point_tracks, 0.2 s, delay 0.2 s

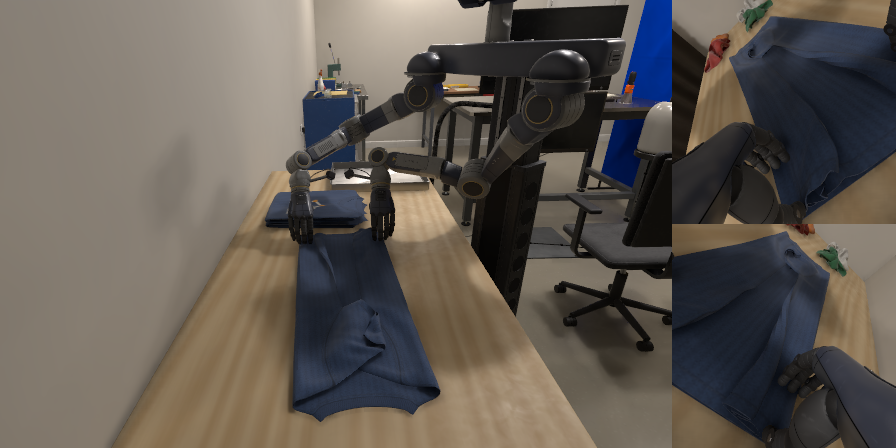R -89 37 1237, 4 91 41, 8 41 -91, 48, tips 15 15 124, 21 79 125, 4 78 125, -13 79 122, -28 80 109. L 129 27 1242, 3 91 42, 6 -42 91, 48, tips 15 -16 124, 21 -78 125, 4 -78 125, -12 -79 122, -27 -81 109. Base. Camera 570, -3 -91 -42
0: (304.5, 199.6, 1.187)
1: (307.0, 230.2, 1.268)
2: (307.3, 239.6, 1.206)
3: (0.015, 0.015, 0.124)
4: (0.021, 0.079, 0.125)
5: (0.004, 0.078, 0.125)
6: (-0.013, 0.079, 0.122)
7: (-0.028, 0.080, 0.109)
10: (375.6, 196.4, 1.192)
11: (374.9, 227.0, 1.273)
12: (375.7, 236.3, 1.211)
13: (0.015, -0.016, 0.124)
14: (0.021, -0.078, 0.125)
15: (0.004, -0.078, 0.125)
16: (-0.012, -0.079, 0.122)
17: (-0.027, -0.081, 0.109)
base: (0.000, 0.000, 0.000)

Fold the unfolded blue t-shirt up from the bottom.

0: (304.5, 200.4, 1.188)
1: (307.0, 230.8, 1.269)
2: (307.4, 240.3, 1.207)
5: (0.004, 0.079, 0.125)
7: (-0.028, 0.081, 0.109)
10: (375.7, 197.0, 1.192)
11: (374.9, 227.5, 1.273)
12: (375.7, 236.9, 1.212)
13: (0.015, -0.015, 0.124)
